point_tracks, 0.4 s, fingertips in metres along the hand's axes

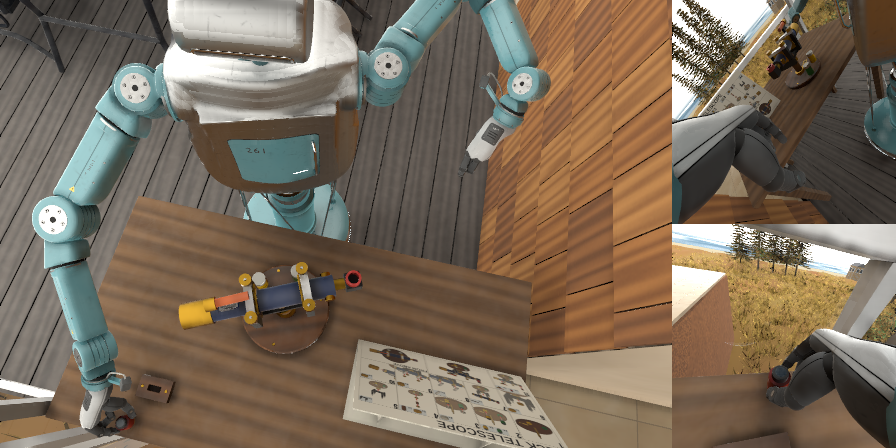R -496 462 974, 34 62 71, -68 69 -27, 15, tips 15 25 124, 15 67 125, 7 44 72. L 323 -148 1019, -2 35 94, 56 -77 30, 33, tips 15 -14 124, 15 -80 125, 6 -44 74. Base. Camera 1122, 2 -34 -94
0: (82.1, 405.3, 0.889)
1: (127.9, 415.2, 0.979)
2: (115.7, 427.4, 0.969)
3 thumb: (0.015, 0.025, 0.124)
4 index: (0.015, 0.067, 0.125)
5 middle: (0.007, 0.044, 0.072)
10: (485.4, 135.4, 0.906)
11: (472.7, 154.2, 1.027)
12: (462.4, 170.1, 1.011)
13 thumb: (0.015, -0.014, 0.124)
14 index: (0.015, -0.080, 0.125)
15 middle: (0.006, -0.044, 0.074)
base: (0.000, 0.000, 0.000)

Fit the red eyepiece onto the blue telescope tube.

0: (80.6, 405.4, 0.884)
1: (124.2, 418.0, 0.971)
2: (117.2, 425.0, 0.966)
3 thumb: (0.016, 0.038, 0.121)
4 index: (0.017, 0.055, 0.122)
5 middle: (0.007, 0.044, 0.068)
10: (485.3, 135.5, 0.906)
11: (472.6, 154.2, 1.027)
12: (462.3, 170.2, 1.011)
14 index: (0.016, -0.080, 0.125)
